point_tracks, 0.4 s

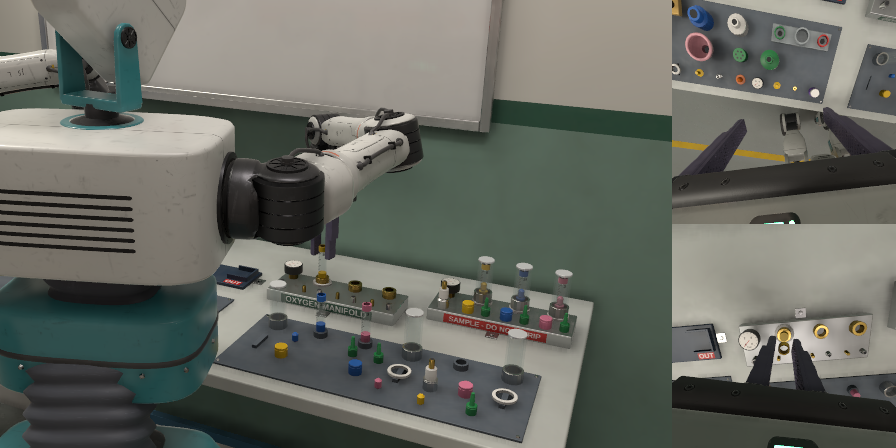R -27 56 1536, -3 94 34, 80 23 -55, 27. L -417 -26 1296, -3 94 34, 100 6 -8, 128. Base. Camera 1435, 3 -94 -34
0: (323.4, 195.2, 1.495)
1: (313.2, 247.0, 1.549)
2: (330.9, 252.5, 1.523)
10: (93.4, 142.2, 1.256)
11: (139.9, 210.8, 1.291)
12: (58.6, 206.2, 1.302)
base: (0.000, 0.000, 0.000)

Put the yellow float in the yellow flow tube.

0: (324.1, 186.6, 1.487)
1: (313.8, 239.0, 1.541)
2: (331.6, 244.4, 1.515)
10: (93.4, 142.1, 1.256)
11: (139.9, 210.8, 1.291)
12: (58.6, 206.2, 1.302)
